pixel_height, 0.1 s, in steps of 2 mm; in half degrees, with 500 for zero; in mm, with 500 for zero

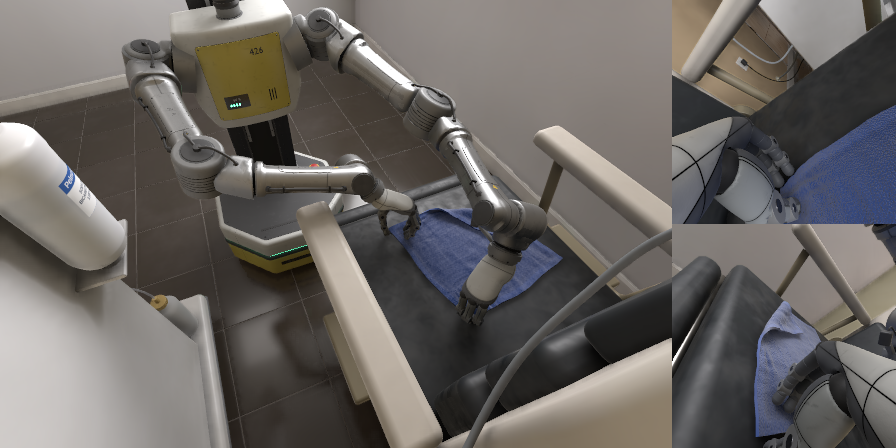R 142 739 544, 10 97 -22, 99 -12 -6, 36, tips 13 15 134, 25 66 135, 6 67 135, -11 67 131. L 283 741 314, 13 98 -14, 70 1 71, 23, tips 16 -32 134, 25 -74 136, 6 -69 135, -11 -67 131. Camera 1299, -4 79 61, 100 5 0

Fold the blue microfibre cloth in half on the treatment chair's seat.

R401231275500500498484t501506500i500495500m500495500r500495500 L473306276501500499492t501497500i500507499m500505500r500505500
